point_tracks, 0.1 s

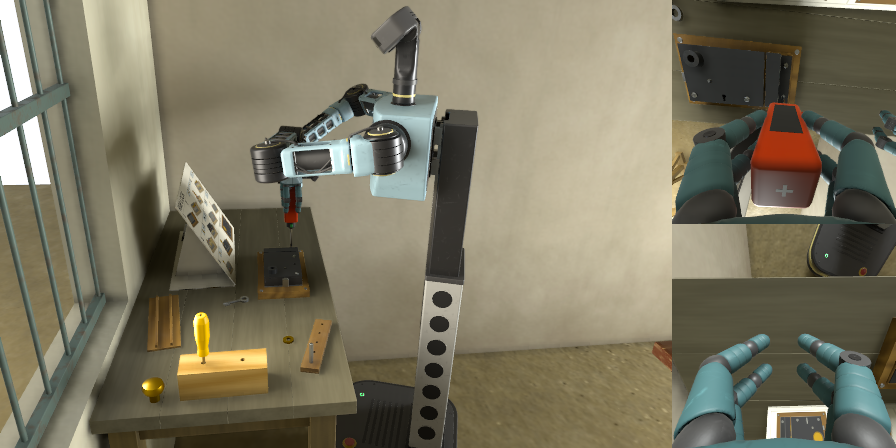R -155 -61 1944, -3 91 41, 13 41 -90, 28, tips 19 -22 131, 19 22 131, -19 22 131, -19 -22 131. L -143 -58 1702, -4 91 41, -21 -41 89, 33, tips 19 25 130, 19 -24 130, -19 -26 130, -19 23 130. Base. Camera 830, 2 -92 -40
0: (291.9, 174.4, 1.894)
1: (291.5, 203.4, 1.965)
2: (292.4, 208.6, 1.922)
3: (0.019, -0.022, 0.131)
4: (0.019, 0.022, 0.131)
5: (-0.019, 0.022, 0.131)
6: (-0.019, -0.022, 0.131)
10: (289.9, 168.4, 1.653)
11: (288.7, 201.6, 1.725)
12: (291.0, 207.9, 1.678)
13: (0.019, 0.025, 0.130)
14: (0.019, -0.024, 0.130)
15: (-0.019, -0.026, 0.130)
16: (-0.019, 0.023, 0.130)
base: (0.000, 0.000, 0.000)

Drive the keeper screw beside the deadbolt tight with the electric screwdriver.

0: (291.8, 174.4, 1.894)
1: (291.5, 203.3, 1.966)
2: (292.3, 208.5, 1.922)
3: (0.019, -0.023, 0.131)
10: (289.8, 170.2, 1.655)
11: (289.0, 204.2, 1.721)
12: (290.6, 208.7, 1.687)
13: (0.017, -0.014, 0.110)
14: (0.021, 0.029, 0.086)
15: (-0.017, 0.029, 0.083)
16: (-0.017, -0.029, 0.088)
